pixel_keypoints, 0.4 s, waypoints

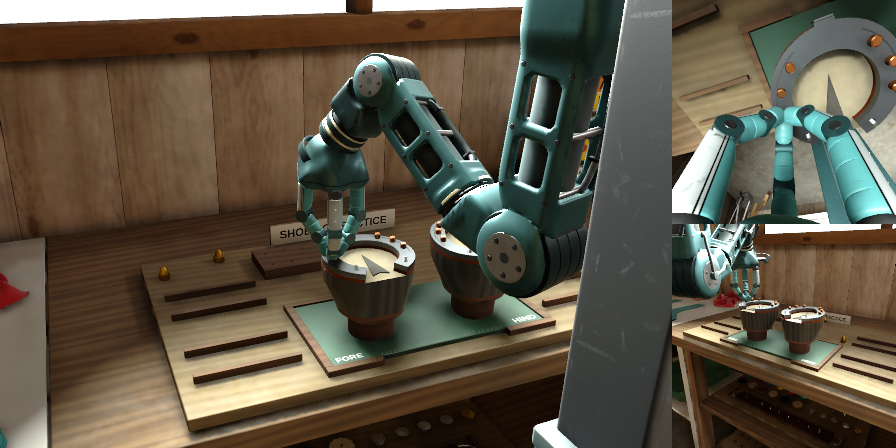R -5 32 933, -1 92 39, 90 17 -39, 0, tips 0 -8 152, 7 4 153, -6 4 152. Base. Camera 1417, 0 -92 -38

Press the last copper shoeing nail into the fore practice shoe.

R521382533505500536535508525t500484500i513508500m486508500 B500500500
